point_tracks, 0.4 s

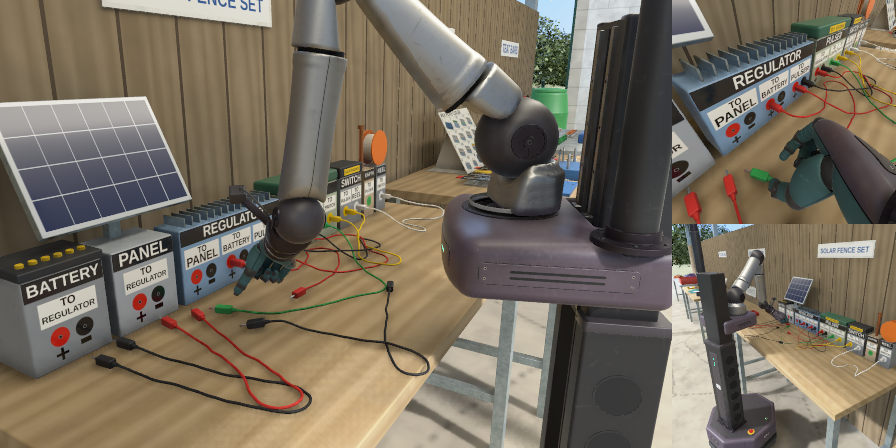R -168 109 950, -57 76 31, 15 -27 95, 15, tips 15 26 124, 15 68 125, 7 44 74, -10 41 66, -21 39 59. Base. Camera 425, 0 -96 -27
0: (278.0, 233.1, 0.913)
1: (239.3, 286.4, 0.933)
2: (245.5, 279.1, 0.967)
3: (0.015, 0.026, 0.124)
4: (0.015, 0.068, 0.125)
5: (0.007, 0.044, 0.074)
6: (-0.010, 0.041, 0.066)
7: (-0.021, 0.039, 0.059)
base: (0.000, 0.000, 0.000)

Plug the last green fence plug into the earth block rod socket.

0: (259.4, 250.9, 0.930)
1: (222.2, 303.3, 0.950)
2: (228.9, 295.6, 0.983)
3: (0.016, 0.025, 0.124)
7: (-0.021, 0.040, 0.059)
